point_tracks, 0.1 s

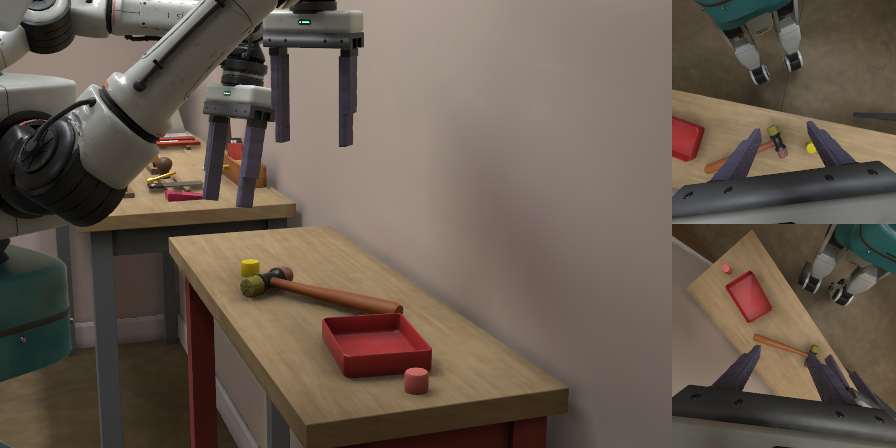R -30 -121 1355, 0 98 22, -90 -10 43, 85. L -164 -42 1501, -14 99 6, -62 -14 77, 84. Base. Camera 442, 0 -98 -22
0: (312.2, 44.8, 1.328)
1: (347.7, 136.4, 1.333)
2: (279.1, 132.0, 1.377)
10: (237.0, 115.7, 1.494)
11: (208.7, 191.0, 1.542)
12: (245.6, 198.9, 1.461)
base: (0.000, 0.000, 0.000)

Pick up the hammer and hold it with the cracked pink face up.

0: (314.8, 46.2, 1.331)
1: (345.8, 138.3, 1.329)
2: (286.2, 132.6, 1.386)
10: (241.5, 118.6, 1.496)
11: (211.4, 195.3, 1.532)
12: (255.2, 200.7, 1.466)
